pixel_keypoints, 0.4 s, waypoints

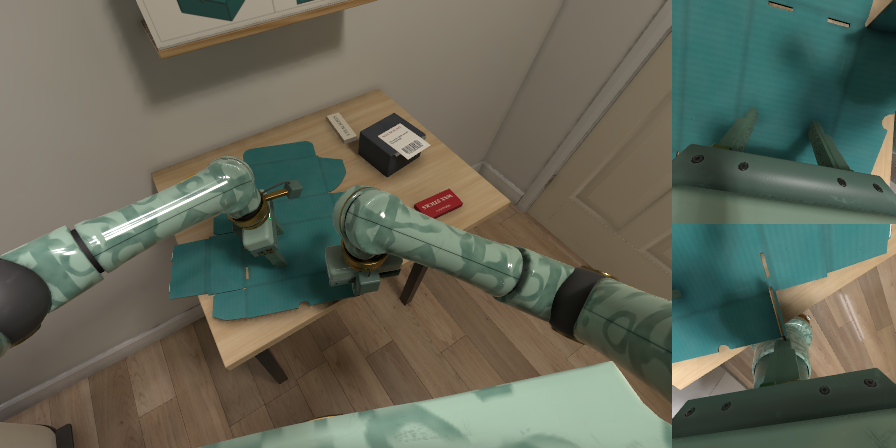R 41 113 583, -1 58 82, 98 -14 11, 0. L -117 46 673, 23 51 83, 19 81 -56, 70. Base. Head -10 55. Camera 596, 0 -57 -82

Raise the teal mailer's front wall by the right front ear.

R523504505513563502524561502 L418494519445569515441510518 B500500500 E500500
